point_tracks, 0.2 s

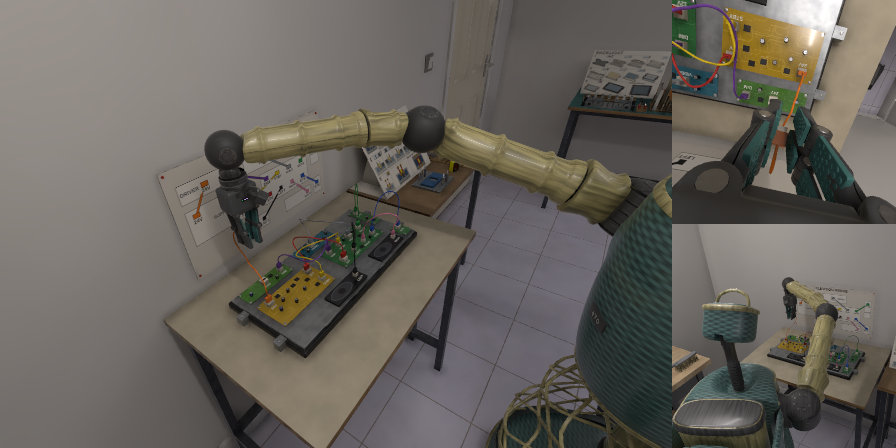R -221 32 869, 8 83 55, -66 46 -59, 17. Base. Camera 718, -7 -83 -55
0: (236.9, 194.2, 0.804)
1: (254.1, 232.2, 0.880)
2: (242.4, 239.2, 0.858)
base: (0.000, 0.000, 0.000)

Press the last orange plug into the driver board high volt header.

0: (235.4, 200.6, 0.856)
1: (250.2, 236.4, 0.931)
2: (242.2, 241.6, 0.914)
